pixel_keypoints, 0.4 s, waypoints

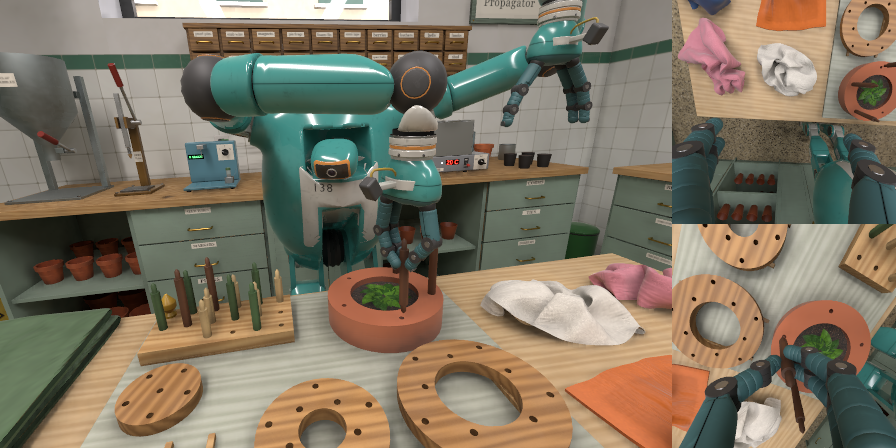R 102 50 468, 2 94 35, -63 -26 73, 3, tips 0 -11 145, 12 8 147, -12 11 148. L 380 -196 579, 5 95 30, -98 10 -16, 126, tips 0 75 145, 12 -74 147, -12 -74 147. Base. Camera 1160, -4 -95 -30

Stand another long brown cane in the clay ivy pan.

R572456516571574522562567515t500504499i500500499m500495498 L716228500 B500500500
